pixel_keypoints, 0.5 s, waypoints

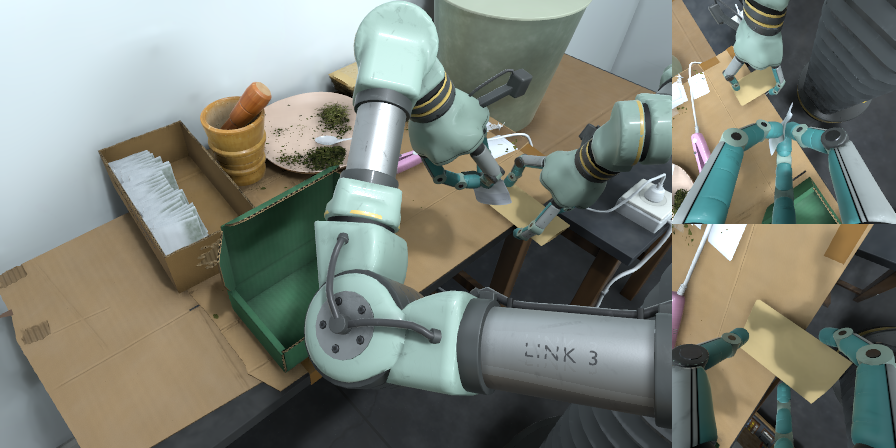R 324 -29 847, -24 36 90, 53 83 -19, 89, tips 0 -53 147, 46 26 147, -46 26 147. L 190 -62 665, 56 49 67, 48 47 -74, 2, tips 0 9 145, 8 -5 145, -7 -4 144. Base. Camera 619, -2 -69 -72

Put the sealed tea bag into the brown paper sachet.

R732407499671431501712504488t500500500i499499500m502500500 L605343500647432502638424497t500498499i496502498m503501499 B500500500
